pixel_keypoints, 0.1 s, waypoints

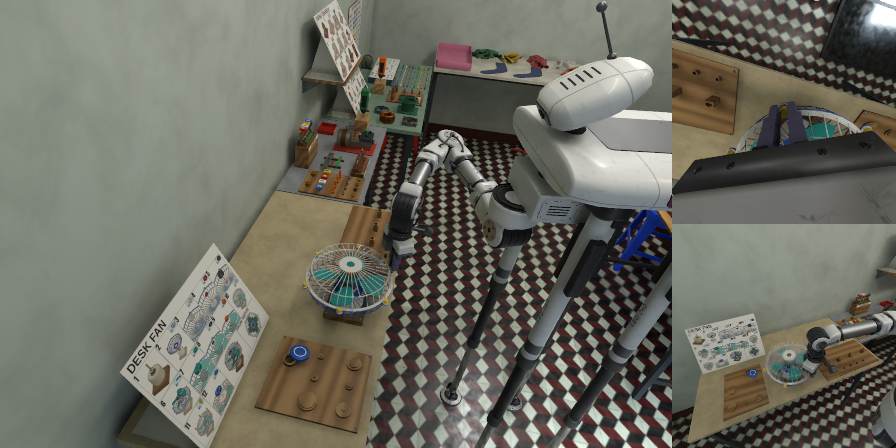R 176 125 1330, -6 79 62, 28 60 -75, 12. Base. Camera 1044, 5 -79 -61

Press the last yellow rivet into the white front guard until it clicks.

R561516503554557499557565506 B499500500
